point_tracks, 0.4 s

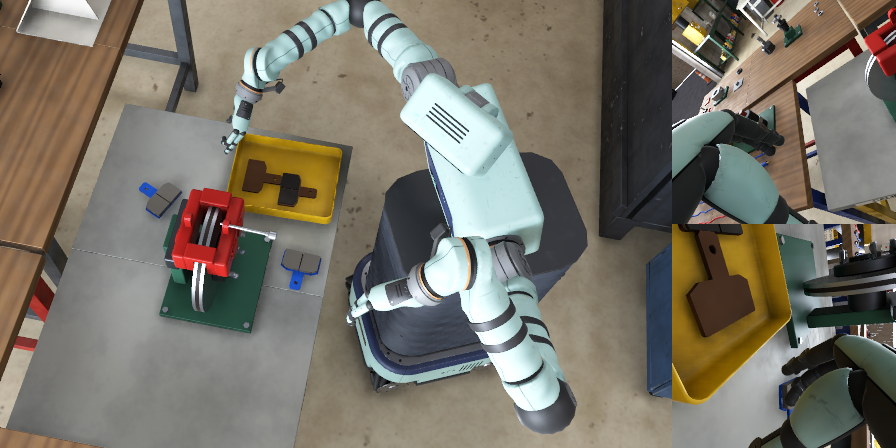R -262 -218 1808, -57 34 75, -4 90 -44, 60, tips 13 -3 105, 16 84 106, 3 55 99. L 73 139 1205, -7 43 90, 97 -19 17, 81, tips 13 10 103, 18 -89 104, 3 -90 105. Base. Camera 1628, 7 -43 -90
0: (251.1, 111.1, 1.718)
1: (229.0, 119.9, 1.825)
2: (225.6, 147.6, 1.790)
3: (0.013, -0.003, 0.105)
4: (0.016, 0.084, 0.106)
5: (0.003, 0.055, 0.099)
10: (390.1, 282.2, 1.097)
11: (409.4, 302.4, 1.214)
12: (350.0, 315.1, 1.197)
13: (0.013, 0.010, 0.103)
14: (0.018, -0.089, 0.104)
15: (0.003, -0.090, 0.105)
base: (0.000, 0.000, 0.000)

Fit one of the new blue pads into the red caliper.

0: (251.2, 111.2, 1.718)
1: (229.4, 116.3, 1.830)
2: (225.2, 151.2, 1.785)
3: (0.012, -0.011, 0.103)
4: (0.018, 0.089, 0.105)
5: (0.004, 0.090, 0.105)
10: (389.9, 282.1, 1.097)
11: (409.2, 302.4, 1.214)
12: (349.9, 315.1, 1.197)
